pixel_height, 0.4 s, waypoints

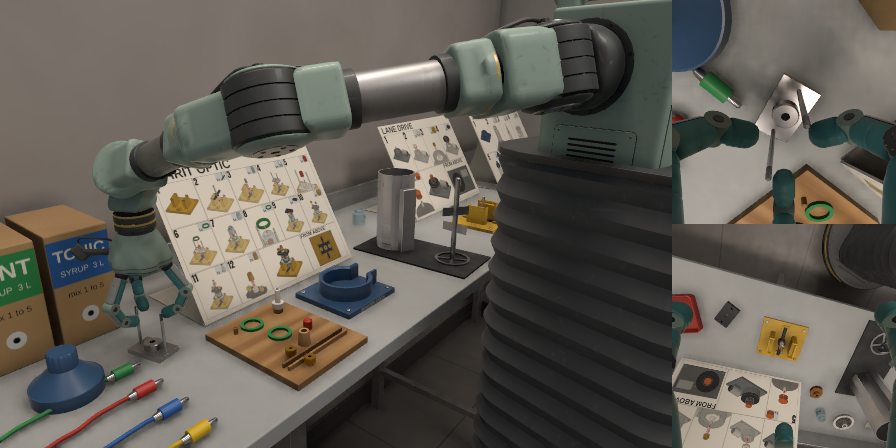R 568 86 1292, 0 100 0, -82 0 -57, 142, tips 0 -82 147, 71 41 147, -71 41 147. L -303 393 709, 0 100 0, -56 0 83, 41, tips 0 29 133, 25 -14 132, -25 -14 132. Base. Camera 458, 0 32 95, 100 1 0

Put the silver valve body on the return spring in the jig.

R560092372 L152347008500500500501t500499499i500500500m500500500 B500500500
